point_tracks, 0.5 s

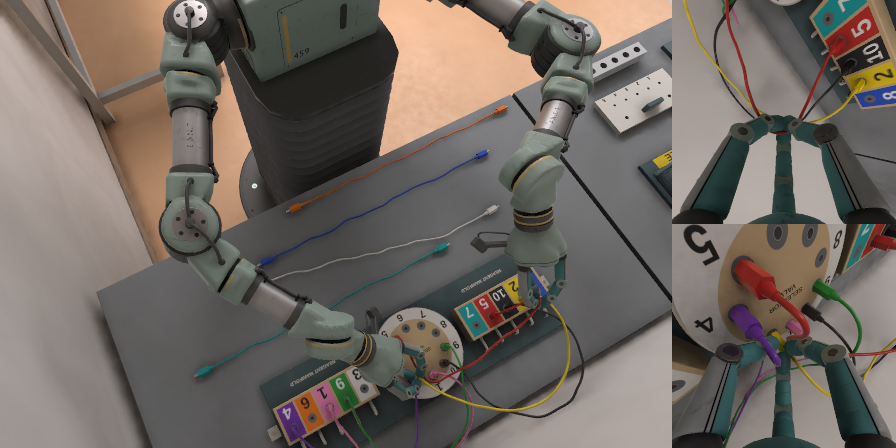R 152 291 925, 69 47 55, 63 -2 -77, 7, tips 0 -15 147, 8 5 143, -9 4 143. L 353 133 849, 22 89 41, -20 -37 91, 0, tips 0 5 147, 5 -3 146, -5 -3 147. Base. Camera 1868, 0 -35 -94
0: (374.1, 355.8, 0.859)
1: (409.4, 374.2, 0.935)
2: (420.2, 377.3, 0.915)
3: (0.000, -0.015, 0.147)
4: (0.008, 0.005, 0.143)
5: (-0.009, 0.004, 0.143)
10: (533.6, 238.9, 0.800)
11: (533.8, 296.1, 0.858)
12: (540.4, 301.9, 0.840)
13: (0.000, 0.005, 0.147)
14: (0.005, -0.003, 0.146)
15: (-0.005, -0.003, 0.147)
base: (0.000, 0.000, 0.000)

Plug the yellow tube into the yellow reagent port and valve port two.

0: (374.1, 355.4, 0.858)
1: (410.8, 374.3, 0.932)
2: (418.8, 376.7, 0.917)
3: (0.000, -0.014, 0.146)
4: (-0.002, 0.003, 0.138)
5: (0.001, 0.003, 0.138)
10: (538.9, 232.5, 0.805)
11: (530.4, 282.6, 0.887)
12: (554.7, 303.3, 0.821)
13: (0.000, -0.029, 0.119)
14: (-0.031, 0.018, 0.106)
15: (0.034, 0.019, 0.103)
